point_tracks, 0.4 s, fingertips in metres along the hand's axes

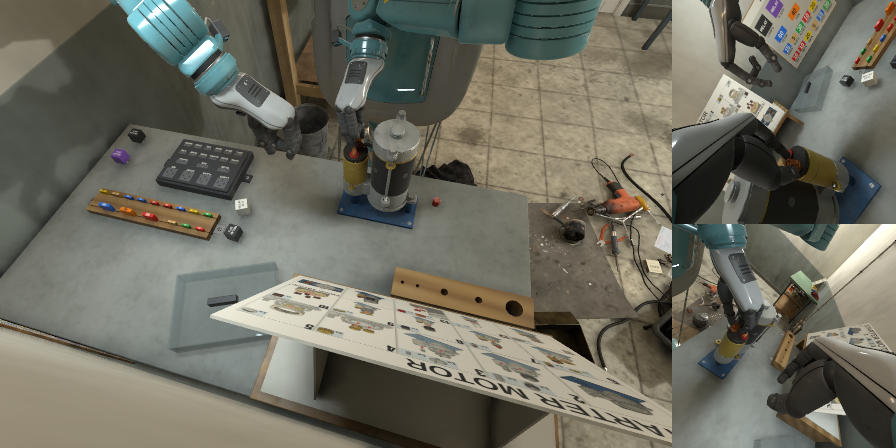R -94 -124 555, 3 52 86, 93 29 -21, 10, tips 15 29 124, 16 64 125, 6 44 74. L 42 -172 650, 18 67 72, 42 -71 56, 5, tips 15 -34 125, 15 -65 125, 6 -43 73. Base. Camera 668, -4 -52 -85
0: (263.4, 87.4, 0.453)
1: (271.2, 147.1, 0.558)
2: (287.1, 151.5, 0.552)
3 thumb: (0.015, 0.029, 0.124)
4 index: (0.016, 0.064, 0.125)
5 middle: (0.006, 0.044, 0.074)
10: (347.2, 75.5, 0.564)
11: (358.8, 132.3, 0.657)
12: (353.9, 139.4, 0.644)
13 thumb: (0.015, -0.034, 0.125)
14 index: (0.015, -0.065, 0.125)
15 middle: (0.006, -0.043, 0.073)
base: (0.000, 0.000, 0.000)

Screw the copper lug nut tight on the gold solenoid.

0: (263.3, 87.1, 0.452)
1: (271.2, 147.0, 0.558)
2: (287.2, 151.4, 0.552)
3 thumb: (0.015, 0.030, 0.125)
4 index: (0.015, 0.064, 0.125)
10: (347.4, 75.8, 0.563)
11: (359.0, 133.4, 0.655)
12: (353.9, 139.0, 0.645)
13 thumb: (0.016, -0.050, 0.119)
14 index: (0.017, -0.050, 0.121)
15 middle: (0.006, -0.044, 0.068)
